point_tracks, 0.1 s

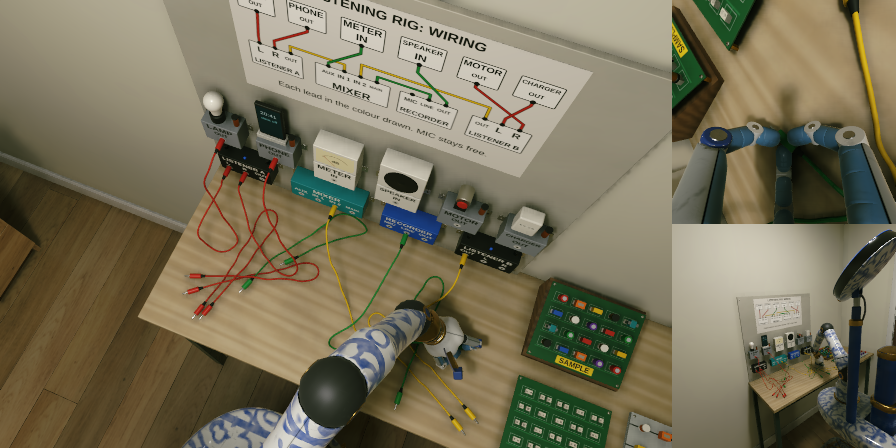R 284 279 1267, 55 38 74, -82 10 56, 11, tips 0 -14 133, 12 6 133, -12 6 133. Base. Camera 1282, 1 -38 -93
0: (438.4, 333.7, 1.177)
1: (466.6, 346.2, 1.258)
2: (453.7, 345.8, 1.275)
3: (0.000, -0.014, 0.133)
4: (0.012, 0.006, 0.133)
5: (-0.012, 0.006, 0.133)
base: (0.000, 0.000, 0.000)

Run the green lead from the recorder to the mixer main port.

0: (438.3, 333.8, 1.178)
1: (464.3, 346.1, 1.262)
2: (455.9, 345.9, 1.273)
3: (0.000, -0.012, 0.130)
4: (0.007, 0.004, 0.129)
5: (-0.008, 0.004, 0.129)
